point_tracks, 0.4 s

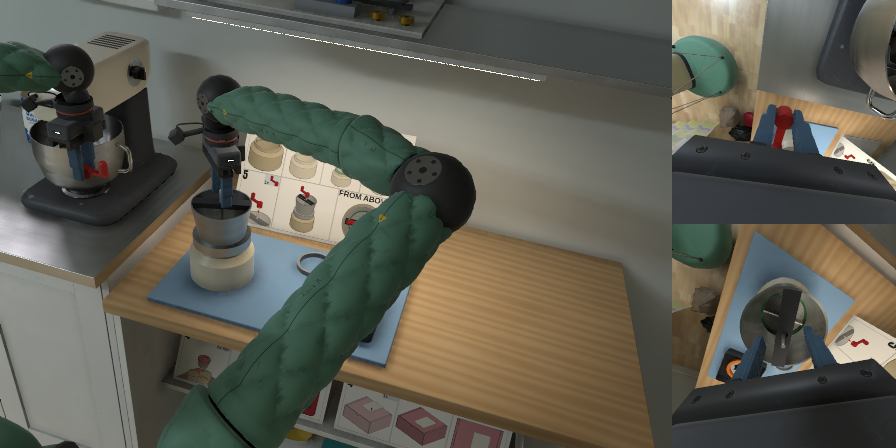R -236 -62 1245, -10 83 55, -43 -53 73, 54. L -502 -106 1202, -9 83 55, 28 -51 81, 23. Camera 872, 9 -83 -55
0: (220.1, 140.2, 1.179)
1: (226.0, 202.0, 1.218)
2: (215.5, 184.2, 1.272)
10: (74.4, 113.6, 1.136)
11: (89.8, 165.0, 1.219)
12: (76.3, 174.4, 1.184)

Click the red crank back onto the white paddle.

0: (219.8, 139.2, 1.178)
1: (236.6, 196.3, 1.236)
2: (204.1, 187.9, 1.251)
10: (73.8, 113.5, 1.135)
11: (85.8, 167.4, 1.209)
12: (79.5, 171.8, 1.193)
